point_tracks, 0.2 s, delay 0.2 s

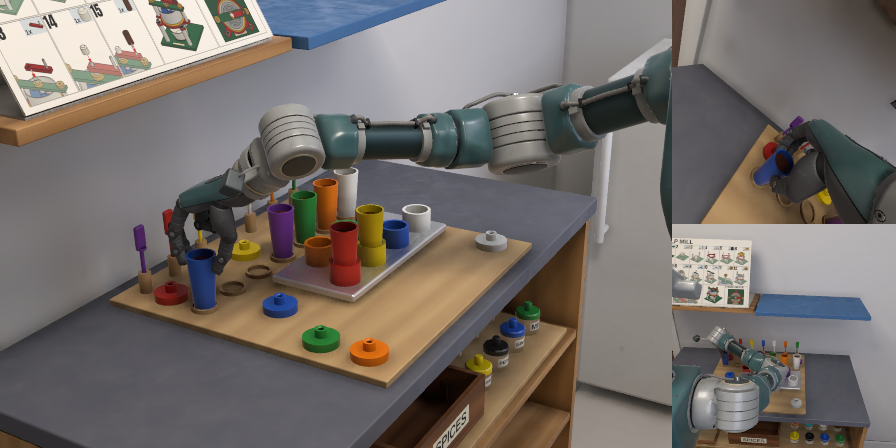R -178 46 1286, -13 88 45, -88 -31 35, 32, tips 15 23 124, 24 70 125, 6 70 125, -10 40 64, -21 39 58. Base. Camera 613, -2 -92 -38
0: (207.0, 175.7, 1.231)
1: (217.4, 264.1, 1.276)
2: (184.4, 251.4, 1.295)
3: (0.015, 0.023, 0.124)
4: (0.024, 0.070, 0.125)
5: (0.006, 0.070, 0.125)
6: (-0.010, 0.040, 0.064)
7: (-0.021, 0.039, 0.058)
base: (0.000, 0.000, 0.000)

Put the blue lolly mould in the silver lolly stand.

0: (208.4, 167.6, 1.229)
1: (213.9, 254.6, 1.277)
2: (190.4, 245.6, 1.290)
3: (0.017, 0.037, 0.121)
4: (0.022, 0.061, 0.123)
5: (0.006, 0.062, 0.123)
6: (-0.010, 0.040, 0.059)
7: (-0.020, 0.040, 0.055)
